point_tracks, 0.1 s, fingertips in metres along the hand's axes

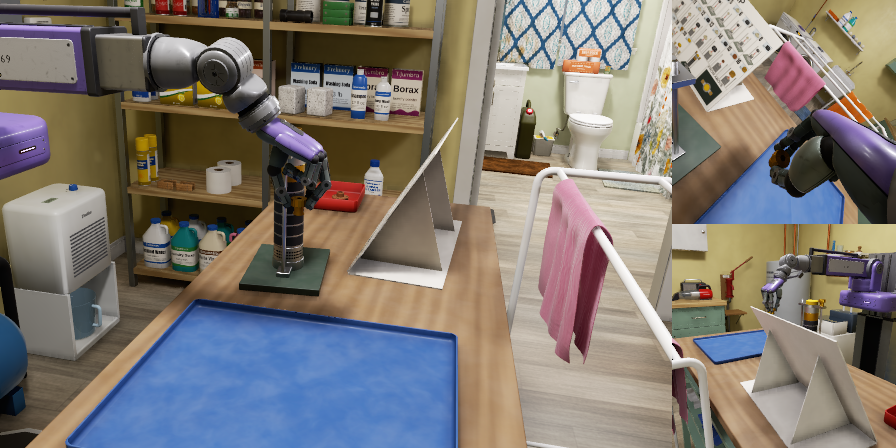R -58 -39 936, -5 94 34, 100 2 9, 19, tips 14 30 122, 24 63 123, 6 64 123, -8 29 65, -17 31 57. Base. Camera 503, 5 -94 -34
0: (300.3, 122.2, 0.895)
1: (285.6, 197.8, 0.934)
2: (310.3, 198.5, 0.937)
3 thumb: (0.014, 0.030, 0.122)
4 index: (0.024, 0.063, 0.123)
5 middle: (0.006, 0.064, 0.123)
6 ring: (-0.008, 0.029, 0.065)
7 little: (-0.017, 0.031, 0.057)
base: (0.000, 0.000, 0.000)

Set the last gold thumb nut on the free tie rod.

0: (298.8, 93.8, 0.901)
1: (289.1, 170.6, 0.938)
2: (304.1, 170.3, 0.945)
3 thumb: (0.016, 0.045, 0.117)
4 index: (0.022, 0.054, 0.121)
5 middle: (0.006, 0.058, 0.120)
6 ring: (-0.008, 0.029, 0.064)
7 little: (-0.017, 0.031, 0.058)
